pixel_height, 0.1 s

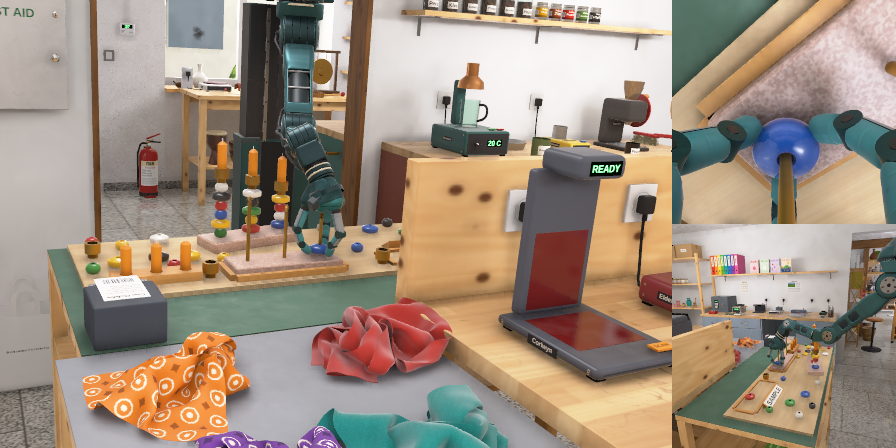R -6 469 1559, 0 100 0, -74 0 67, 38, tips 0 -26 152, 24 14 152, -24 14 152. Base. Camera 525, 2 26 97, 100 -6 0

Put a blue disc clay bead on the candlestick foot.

R319247054500500500487t500499500i499500500m501500500 B500500500
